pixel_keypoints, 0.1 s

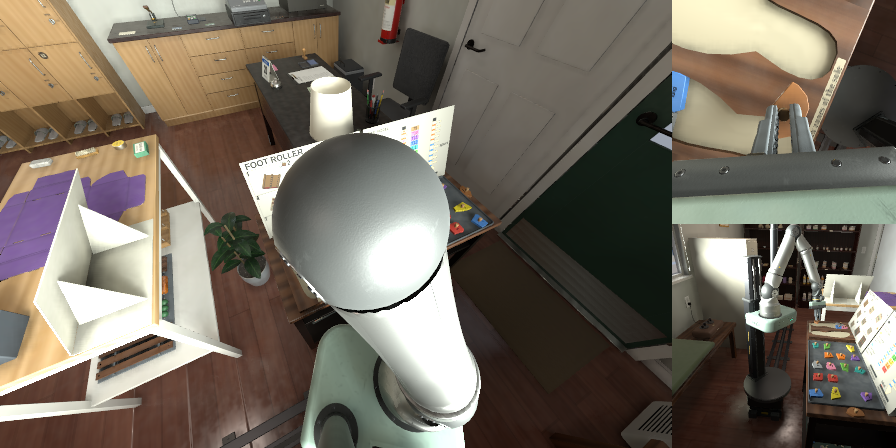R -21 140 688, 18 39 90, 76 53 -38, 11. Base. Head 10 54. Camera 734, 0 -59 -81

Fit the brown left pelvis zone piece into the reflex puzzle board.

R468567477478577478482583484 B500500500
